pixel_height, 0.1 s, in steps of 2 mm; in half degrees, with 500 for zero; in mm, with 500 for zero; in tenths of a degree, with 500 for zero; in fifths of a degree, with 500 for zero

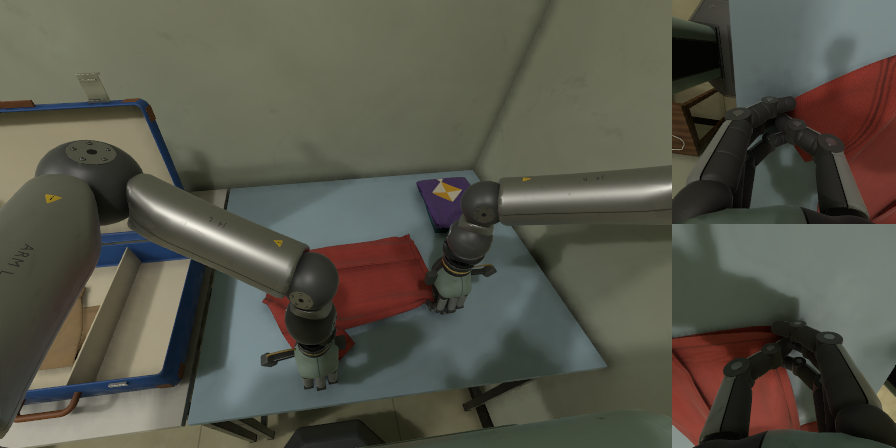R 248 647 314, 1 100 -6, 18 -6 -98, 0, tips 0 1 140, 23 -4 142, 0 11 147, -23 -3 142. L -35 644 163, 1 100 -5, -18 5 98, 0, tips 0 -1 140, 23 3 142, 0 -12 147, -23 3 142. Base. Head -7 49. Camera 1426, 0 75 66, 100 0 0

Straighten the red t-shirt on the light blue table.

R438299393t500511494i500500500m500483494r500499499 L318364397t500487493i500501499m500516493r500501499 B500500500 E500500
